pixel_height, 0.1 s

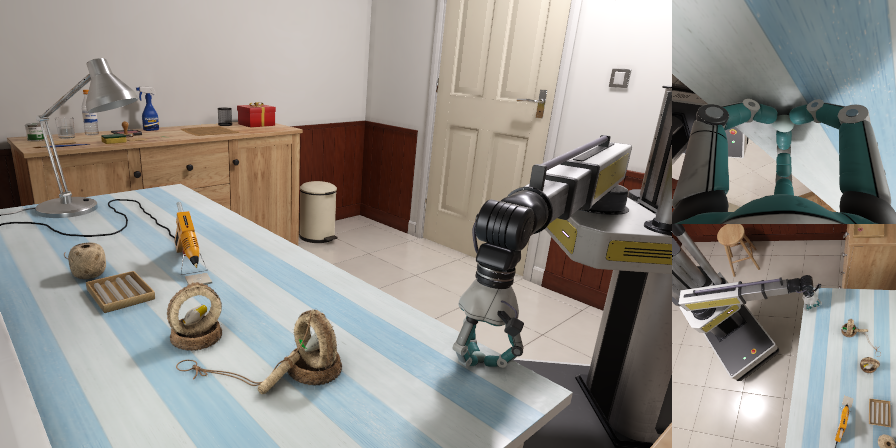R 260 497 728, -6 100 -5, -92 -3 40, 17, tips 0 -17 132, 14 8 132, -14 8 132. Camera 498, 1 33 94, 100 -4 0

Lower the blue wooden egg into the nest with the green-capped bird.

R477361001499500501485t500503498i496498498m504498497
